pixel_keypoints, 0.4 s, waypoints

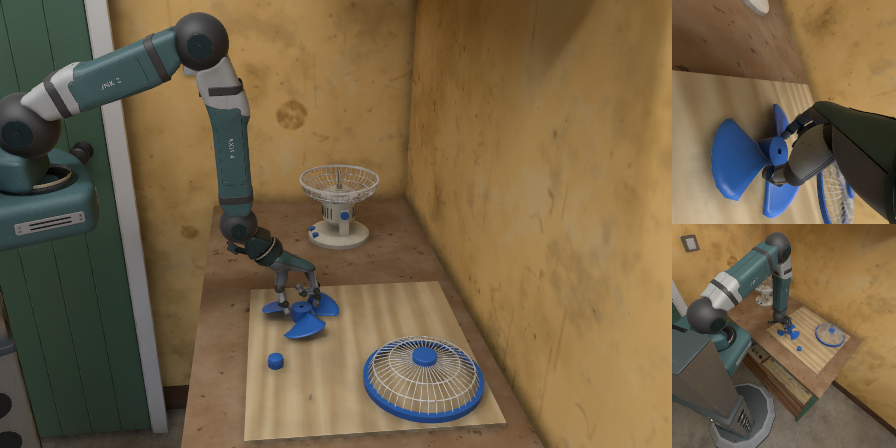R -74 176 1343, 14 97 18, 86 -21 46, 33, tips 15 14 124, 16 80 125, 6 44 74. Base. Camera 777, 1 -90 -43

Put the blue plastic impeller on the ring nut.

R456540500456624502474616498t500507500i500492500m500500500 B500500500
